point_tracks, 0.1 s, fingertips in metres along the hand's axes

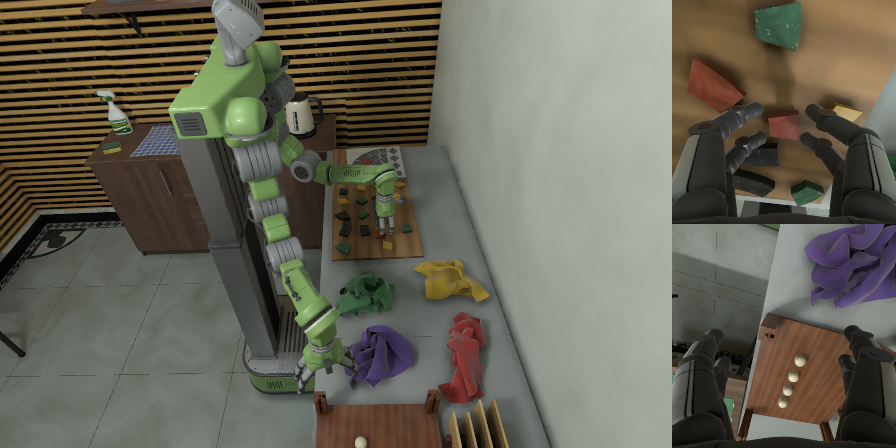R -22 379 997, 7 74 67, 96 -24 17, 126, tips 18 -74 147, 18 74 147, -18 74 147, -18 -74 147. L 188 15 1563, 6 74 67, 16 66 -74, 45, tips 18 31 147, 18 -31 146, -18 -28 146, -18 28 145. Base. Camera 1129, -6 -73 -68
0: (322.2, 348.6, 0.916)
1: (298.1, 382.3, 0.985)
2: (353.9, 364.9, 1.009)
3 thumb: (0.018, -0.074, 0.147)
4 index: (0.018, 0.074, 0.147)
5 middle: (-0.018, 0.074, 0.147)
6 ring: (-0.018, -0.074, 0.147)
10: (383.3, 203.3, 1.482)
11: (384.7, 232.3, 1.539)
12: (380.7, 221.3, 1.587)
13 thumb: (0.018, 0.031, 0.147)
14 index: (0.018, -0.031, 0.146)
15 middle: (-0.018, -0.028, 0.146)
16 ring: (-0.018, 0.028, 0.145)
base: (0.000, 0.000, 0.000)

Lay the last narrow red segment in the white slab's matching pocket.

0: (322.1, 348.6, 0.916)
1: (298.1, 382.3, 0.985)
2: (353.8, 364.9, 1.009)
10: (383.3, 203.4, 1.482)
11: (384.7, 232.4, 1.539)
12: (380.7, 221.4, 1.587)
15 middle: (-0.018, -0.030, 0.146)
16 ring: (-0.018, 0.030, 0.146)
